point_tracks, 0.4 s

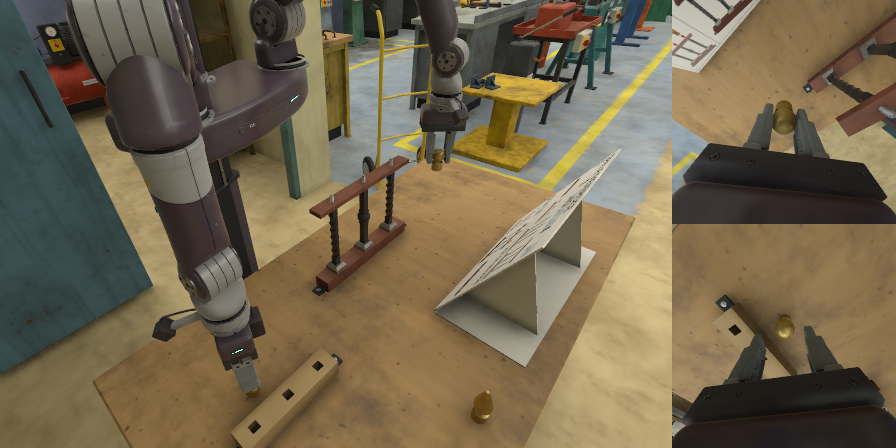R -151 238 614, 6 80 60, -41 -52 74, 55. L 245 -162 887, 5 80 60, -100 1 8, 31. Base. Camera 629, -5 -80 -60
0: (227.7, 319.4, 0.542)
1: (249.7, 385.2, 0.586)
2: (239.3, 348.5, 0.642)
10: (443.2, 106.3, 0.815)
11: (426.2, 155.9, 0.889)
12: (447.8, 155.5, 0.885)
base: (0.000, 0.000, 0.000)

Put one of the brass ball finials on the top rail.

10: (417.9, 79.6, 0.764)
11: (405.4, 135.9, 0.831)
12: (421.4, 132.7, 0.841)
